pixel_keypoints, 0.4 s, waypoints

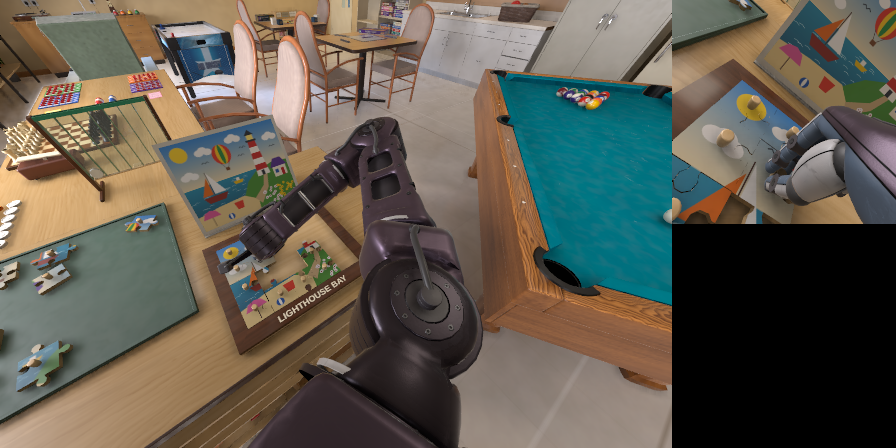R -199 81 570, -6 66 75, -54 -65 54, 3, tips 12 29 105, 20 42 106, 5 49 105, -8 34 51, -18 34 46. Base. Head -60 48. Camera 510, 0 -67 -74

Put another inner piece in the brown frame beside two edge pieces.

R410499500424553494419538505t500493500i500509501m500507500r500500500l500500500 B500500500
